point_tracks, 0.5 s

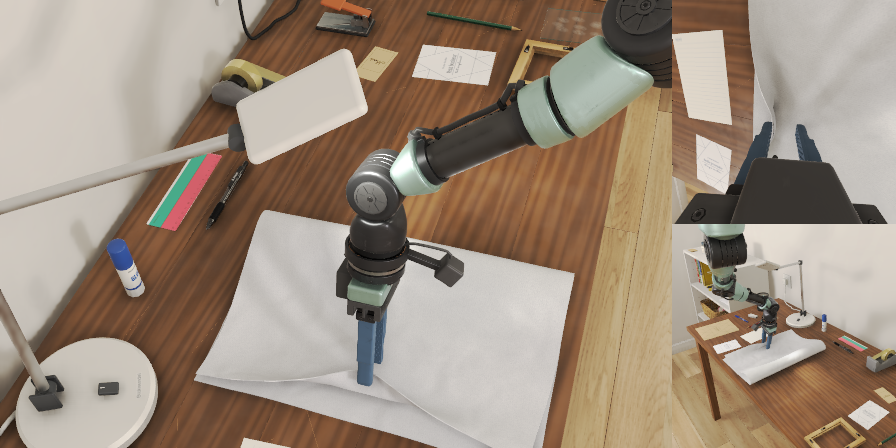R 41 166 966, -2 85 53, 33 -49 80, 30. Camera 1593, -8 -65 -75
0: (374.2, 280.7, 0.902)
1: (363.1, 376.5, 0.946)
2: (375.7, 349.6, 0.986)

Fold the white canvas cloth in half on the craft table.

0: (370.0, 279.0, 0.881)
1: (358.7, 377.2, 0.924)
2: (371.9, 349.8, 0.964)
